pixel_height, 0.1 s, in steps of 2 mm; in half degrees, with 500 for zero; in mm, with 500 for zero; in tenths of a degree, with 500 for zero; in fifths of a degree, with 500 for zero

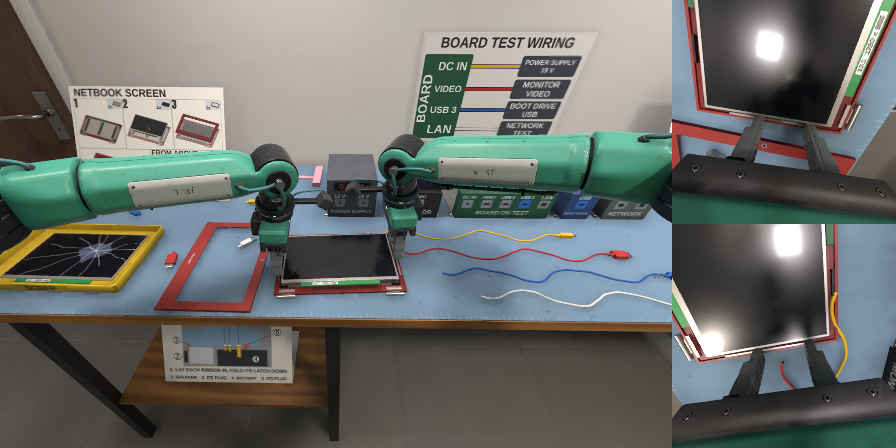R 132 436 484, 6 100 2, -4 -2 100, 47. L -120 436 437, -8 100 0, 4 0 -100, 47. Base. Head 0 38. Camera 1311, 0 61 79, 100 0 0

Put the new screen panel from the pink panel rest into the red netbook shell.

R392244437500501502500 L281258438501502498499 B500500500
